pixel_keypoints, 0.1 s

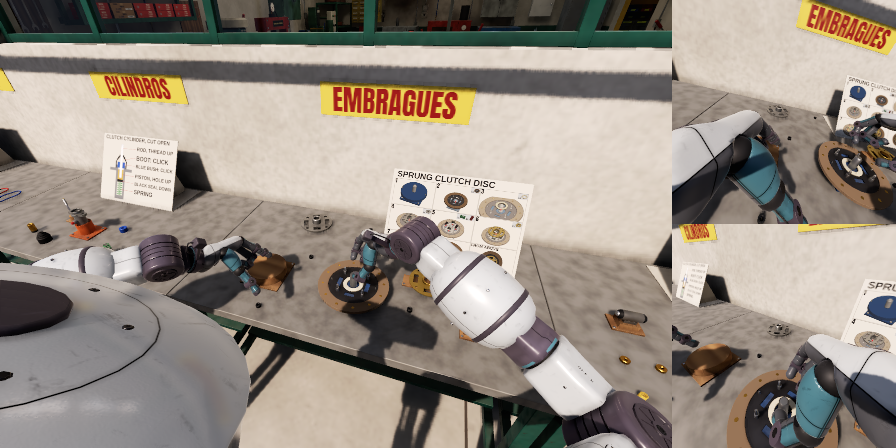R 52 122 868, -46 73 51, -1 -58 82, 35, tips 23 20 140, 23 96 142, 9 54 93. L -207 127 846, 72 59 37, -4 57 -82, 84, tips 21 13 152, 21 -129 153, 9 -55 93. Base. Camera 704, -2 -82 -57

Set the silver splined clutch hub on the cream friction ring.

R542520492520576490518553498t500500500i500500500m500500500 L389529507422583512430548503t500495501i500505501m500500500
